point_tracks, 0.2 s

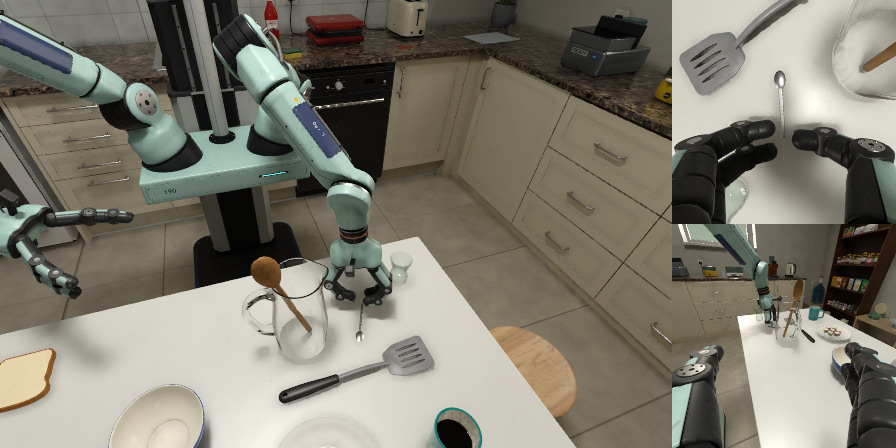R -461 47 678, 95 28 15, -9 67 -73, 152, tips 0 -92 177, 15 90 178, -15 90 178. L 57 179 836, 10 86 50, -98 1 18, 18, tips 0 21 158, 15 -19 160, -15 -19 160. Camera 720, 2 -75 -66
0: (29.4, 229.9, 0.661)
1: (120.1, 217.6, 0.742)
2: (67.4, 283.0, 0.615)
3: (0.000, -0.092, 0.177)
4: (0.015, 0.090, 0.178)
5: (-0.015, 0.090, 0.178)
10: (355.3, 257.1, 0.776)
11: (351.2, 298.0, 0.839)
12: (366.9, 298.4, 0.832)
13: (0.000, 0.021, 0.158)
14: (0.015, -0.019, 0.160)
15: (-0.015, -0.019, 0.160)

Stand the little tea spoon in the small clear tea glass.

0: (29.4, 229.9, 0.661)
1: (120.2, 217.6, 0.742)
2: (67.5, 283.0, 0.615)
10: (361.2, 268.4, 0.768)
11: (352.4, 303.4, 0.844)
12: (367.9, 304.9, 0.839)
13: (0.000, 0.020, 0.158)
